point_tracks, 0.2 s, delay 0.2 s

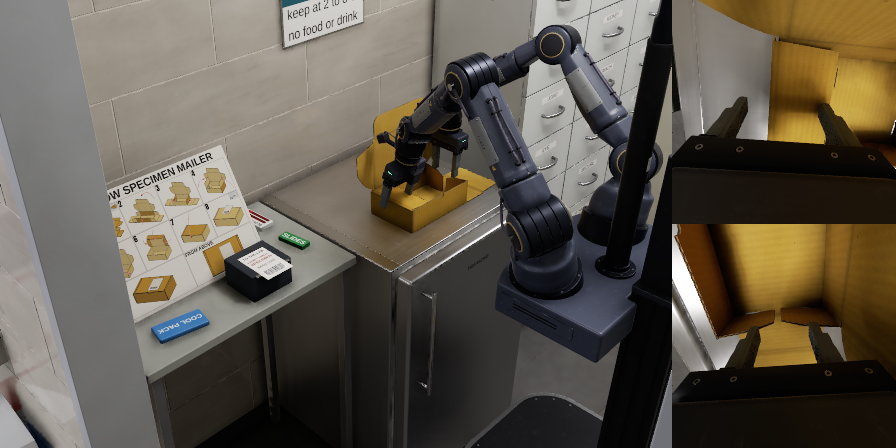R 309 -158 2197, 0 84 54, -68 -40 61, 59. L 162 -73 2066, -16 72 68, 73 -38 57, 87. Base. Camera 1122, -2 -85 -53
0: (447.3, 129.0, 2.132)
1: (454.9, 172.2, 2.173)
2: (433.5, 162.4, 2.221)
10: (405.5, 160.7, 1.985)
11: (409.1, 188.4, 2.097)
12: (381.7, 202.8, 2.035)
base: (0.000, 0.000, 0.000)

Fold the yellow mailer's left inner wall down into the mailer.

0: (446.8, 132.8, 2.140)
1: (455.6, 175.8, 2.179)
2: (433.8, 166.3, 2.229)
10: (404.5, 164.5, 1.990)
11: (405.2, 192.9, 2.097)
12: (383.2, 204.6, 2.048)
